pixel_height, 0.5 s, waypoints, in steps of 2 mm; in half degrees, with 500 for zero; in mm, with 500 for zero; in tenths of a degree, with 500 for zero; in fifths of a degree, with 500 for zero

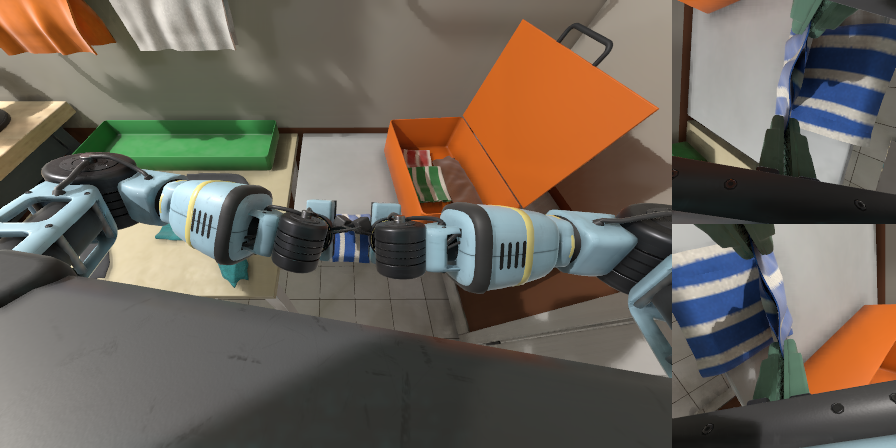R 90 439 283, 0 74 67, 4 -67 74, 3. L -7 439 287, 22 74 64, -5 66 -75, 3. Base. Head 9 57. Camera 1300, 0 84 54, 100 0 0

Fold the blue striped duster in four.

R374231426510502499497 L332229426509502499499 B500500500 E500500
